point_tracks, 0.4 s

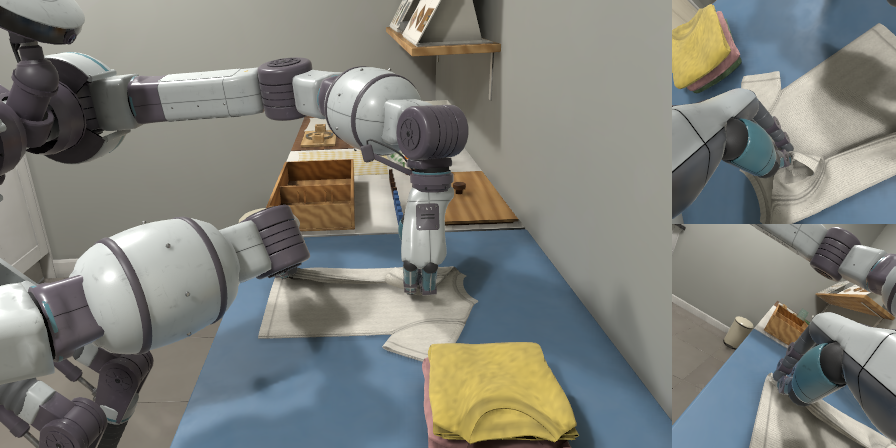R -97 80 1009, 5 65 76, 0 -76 65, 0, tips 20 53 151, 31 64 155, 5 62 153. L 133 93 940, 5 65 76, 2 -76 65, 0, tips 21 -55 152, 30 -70 156, 6 -57 149. Base. Camera 479, -5 -93 -37
0: (272.7, 224.6, 0.917)
1: (281.1, 272.0, 1.002)
2: (281.8, 263.0, 1.015)
3: (0.020, 0.053, 0.151)
4: (0.031, 0.064, 0.155)
5: (0.005, 0.062, 0.153)
10: (418.7, 233.2, 0.849)
11: (413.8, 273.6, 0.947)
12: (414.7, 283.5, 0.934)
13: (0.021, -0.055, 0.152)
14: (0.030, -0.070, 0.156)
15: (0.006, -0.057, 0.149)
base: (0.000, 0.000, 0.000)

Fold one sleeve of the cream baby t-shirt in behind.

0: (272.6, 219.4, 0.916)
1: (279.9, 277.7, 0.984)
2: (282.1, 255.8, 1.020)
3: (0.021, 0.032, 0.153)
4: (0.029, 0.083, 0.155)
5: (0.005, 0.084, 0.155)
10: (419.2, 227.2, 0.851)
11: (413.8, 265.5, 0.954)
12: (416.5, 291.9, 0.913)
13: (0.022, -0.029, 0.153)
14: (0.030, -0.086, 0.154)
15: (0.006, -0.086, 0.154)
